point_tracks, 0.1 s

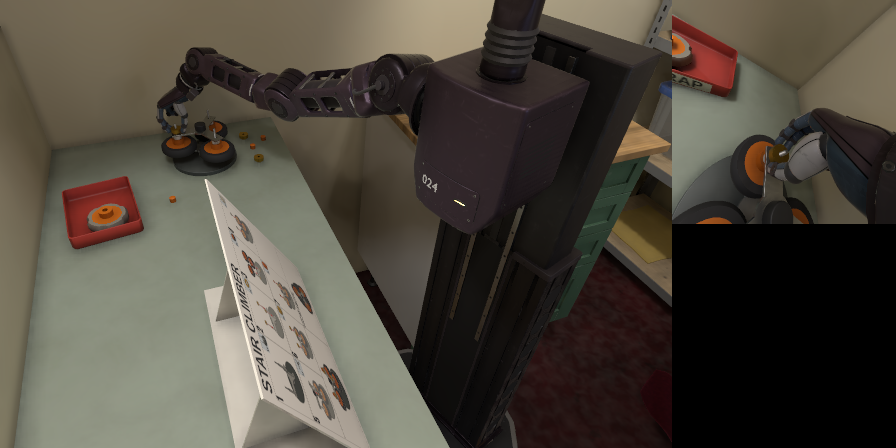R -410 -245 1259, -2 76 65, -99 -9 8, 23, tips 13 21 105, 20 56 105, 5 57 105, -8 34 55, -18 33 50. Base. Camera 746, 2 -76 -65
0: (165.0, 82.9, 1.181)
1: (182.8, 127.8, 1.258)
2: (166.7, 126.5, 1.261)
3: (0.013, 0.021, 0.105)
4: (0.020, 0.056, 0.105)
5: (0.005, 0.057, 0.105)
6: (-0.008, 0.034, 0.055)
7: (-0.018, 0.033, 0.050)
base: (0.000, 0.000, 0.000)

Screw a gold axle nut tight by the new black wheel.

0: (164.8, 82.1, 1.182)
1: (179.0, 126.8, 1.259)
2: (169.9, 126.3, 1.260)
3: (0.015, 0.045, 0.096)
4: (0.019, 0.046, 0.103)
5: (0.005, 0.048, 0.101)
6: (-0.008, 0.034, 0.052)
7: (-0.018, 0.033, 0.048)
base: (0.000, 0.000, -0.001)
